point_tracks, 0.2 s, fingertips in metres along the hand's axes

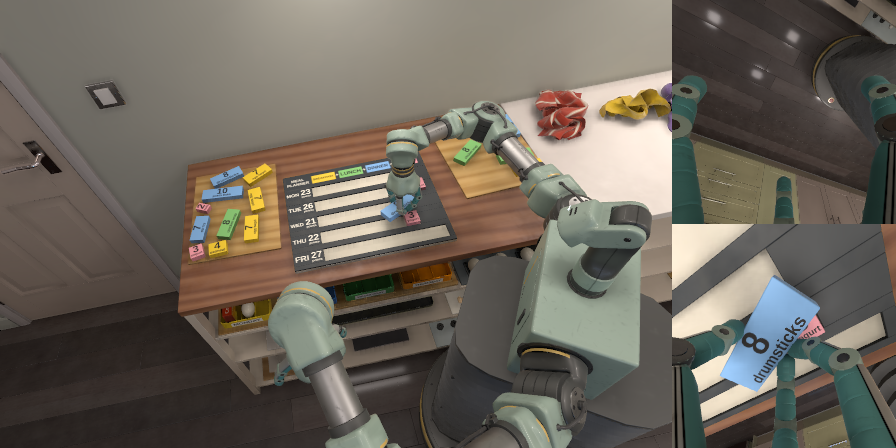R 204 -48 1241, 15 64 75, 61 54 -58, 30, tips 0 -48 147, 9 7 146, -7 7 145. L -22 269 750, 10 61 79, 40 -75 53, 142, tips 0 82 147, 71 -41 147, -71 -41 147. Base. Camera 1041, -10 -61 -79
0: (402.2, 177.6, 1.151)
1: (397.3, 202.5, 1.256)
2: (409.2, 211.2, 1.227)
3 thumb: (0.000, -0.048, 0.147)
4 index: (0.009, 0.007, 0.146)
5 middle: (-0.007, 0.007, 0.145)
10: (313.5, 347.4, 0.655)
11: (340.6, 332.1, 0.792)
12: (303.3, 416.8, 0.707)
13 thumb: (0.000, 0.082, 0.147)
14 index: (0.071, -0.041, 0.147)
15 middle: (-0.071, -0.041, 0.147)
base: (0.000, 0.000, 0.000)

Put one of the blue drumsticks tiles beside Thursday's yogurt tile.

0: (392.5, 185.1, 1.145)
1: (391.0, 210.8, 1.245)
2: (396.2, 218.4, 1.222)
3 thumb: (0.000, -0.033, 0.144)
4 index: (0.006, -0.001, 0.143)
5 middle: (-0.005, 0.000, 0.143)
